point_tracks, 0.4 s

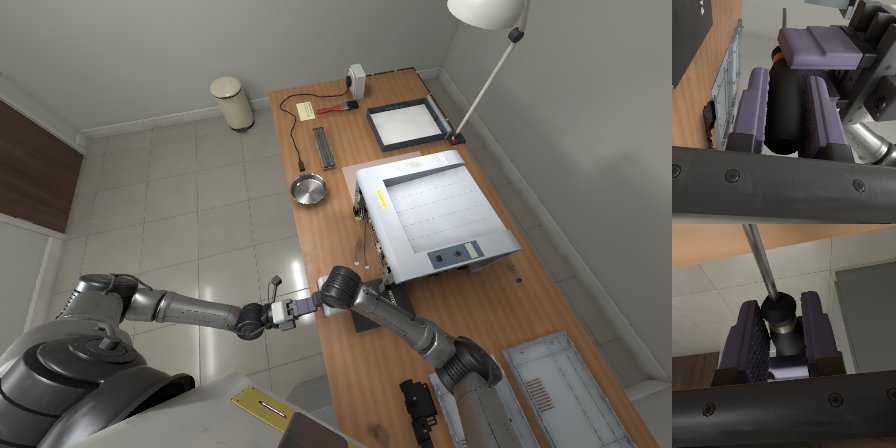R -30 219 644, -24 46 86, 26 88 -40, 26. L -69 233 646, 97 -23 10, -1 -41 -91, 24. Base. Head 24 66. Camera 826, 0 -41 -91
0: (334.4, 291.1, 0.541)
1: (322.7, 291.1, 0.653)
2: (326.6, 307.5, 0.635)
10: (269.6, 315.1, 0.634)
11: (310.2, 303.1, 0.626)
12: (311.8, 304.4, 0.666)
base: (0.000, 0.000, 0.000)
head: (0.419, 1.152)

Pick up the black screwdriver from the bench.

0: (334.4, 291.0, 0.540)
1: (321.4, 285.3, 0.659)
2: (328.0, 313.5, 0.628)
10: (269.7, 315.0, 0.634)
11: (310.8, 303.4, 0.637)
12: (311.5, 303.9, 0.656)
head: (0.418, 1.151)
